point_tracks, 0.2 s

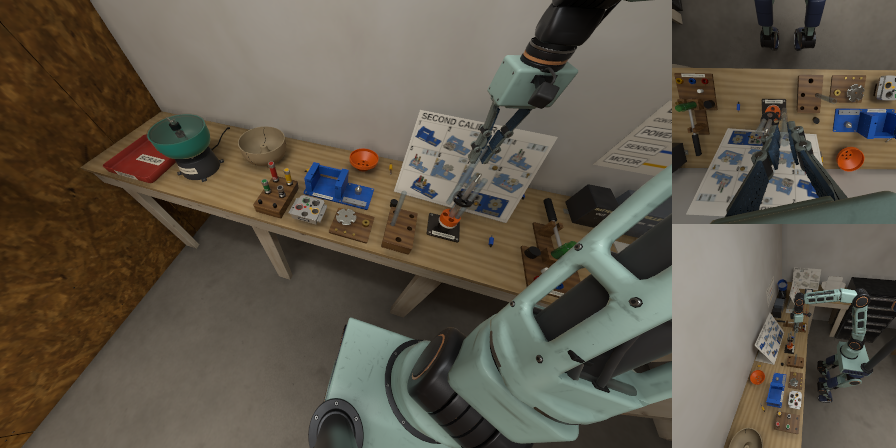R 335 -162 516, 0 56 83, -100 -4 2, 14. Base. Camera 678, 0 -57 -82
0: (515.1, 99.5, 0.417)
1: (488.0, 152.8, 0.516)
2: (472.9, 152.3, 0.517)
base: (0.000, 0.000, 0.000)

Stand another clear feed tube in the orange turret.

0: (537.7, 94.9, 0.408)
1: (503.1, 150.7, 0.505)
2: (493.7, 149.4, 0.508)
